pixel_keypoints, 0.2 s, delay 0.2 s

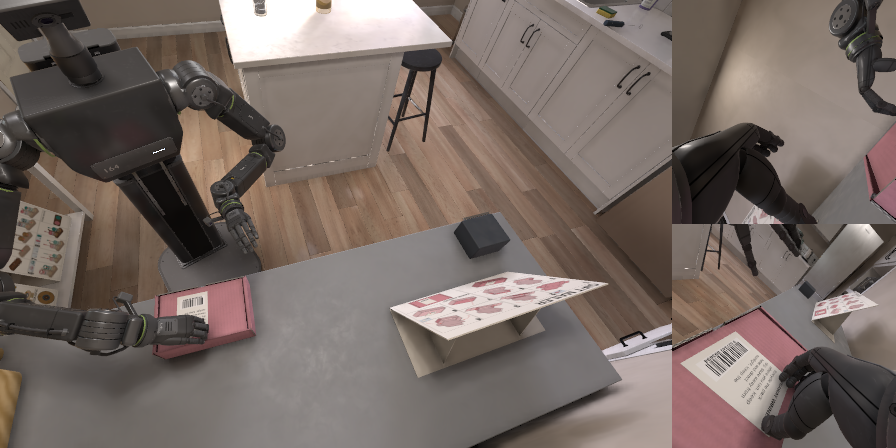R -360 265 738, -6 54 84, 96 -19 20, 45, tips 13 10 104, 18 68 105, 4 67 105, -11 69 102, -23 70 92. L -231 67 796, 52 86 4, -19 6 98, 81, tips 13 10 103, 18 -89 104, 4 -89 105, -10 -90 102, -23 -87 86. Base. Camera 1689, 7 -55 -84

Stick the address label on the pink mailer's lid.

R334638496338664496368653498t500500501i500500500m500501501r500500500 L389478500414535500411536500t500500500i500500500m500500500r500500500l500499500 B500500500
